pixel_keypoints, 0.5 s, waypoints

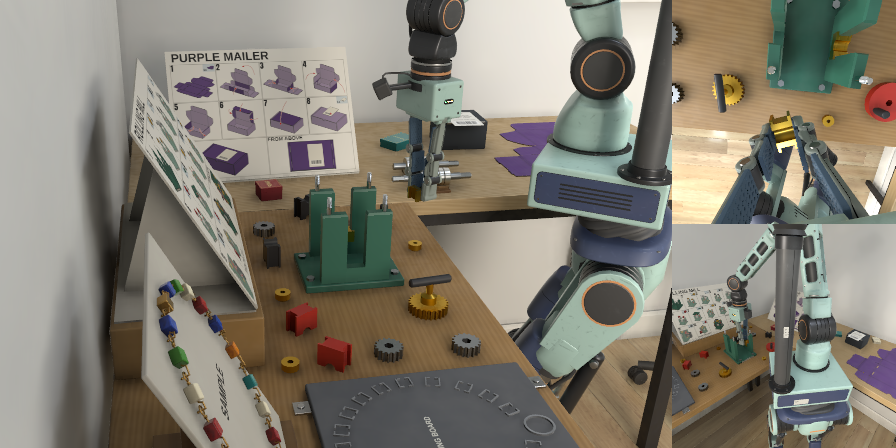R 143 -65 1295, -3 91 41, -55 -35 76, 23. Base. Camera 633, 3 -91 -41

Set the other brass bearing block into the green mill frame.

R539306460538419467533413457 B500500500
